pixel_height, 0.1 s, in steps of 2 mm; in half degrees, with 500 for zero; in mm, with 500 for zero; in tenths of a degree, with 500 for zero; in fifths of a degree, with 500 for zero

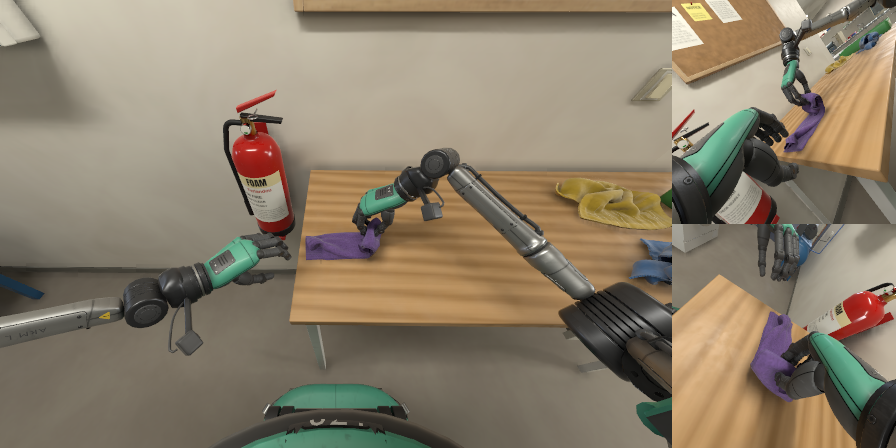R 91 430 349, 5 100 0, -99 5 16, 7, tips 16 41 123, 21 62 126, 4 64 125, -13 59 122, -27 61 109. L -130 431 255, 47 79 38, -61 61 -51, 44, tips 15 -18 124, 21 -77 125, 4 -76 125, -12 -77 121, -27 -78 109. Base. Head 0 43. Camera 1316, 0 75 66, 100 0 0

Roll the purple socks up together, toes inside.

R368231443498495485493t501512495i500489497m499497499r500499500l500500500 L276265443500500500501t500500501m500500500r500500500l500500500 B500500500
